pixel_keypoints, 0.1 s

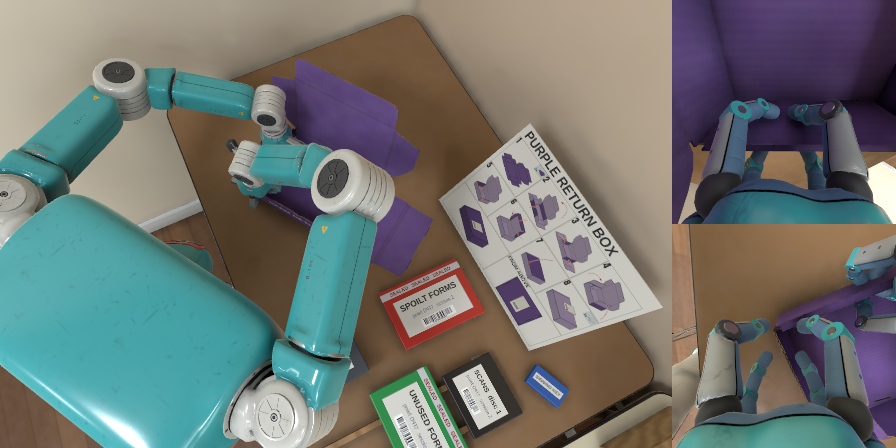R -192 -89 1021, -12 14 98, 98 18 10, 45, tips 0 -29 123, 28 0 124, 0 29 123, -29 0 123. L -144 -183 1100, 1 33 94, 25 91 -32, 13, tips 0 15 119, 16 0 119, 0 -11 118, -11 0 117. Base. Camera 1018, -1 -33 -94

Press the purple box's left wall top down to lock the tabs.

R422420485405437484443446488t500483500i533500500m500517500r482500500 L439359500447411495443379505t500515504i515500504m500480506r480500506 B500500500
